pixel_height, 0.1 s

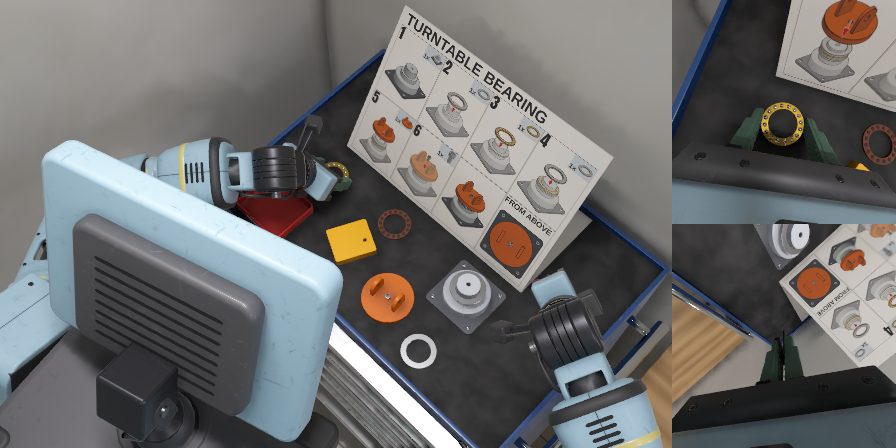R 267 1137 440, 22 82 53, -42 -41 81, 5. L -82 1316 765, 39 82 43, 74 0 -67, 56. Base. Camera 1332, -5 89 45, 100 6 0

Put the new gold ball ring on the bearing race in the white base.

R565299196500500500496 L330168034500500500495
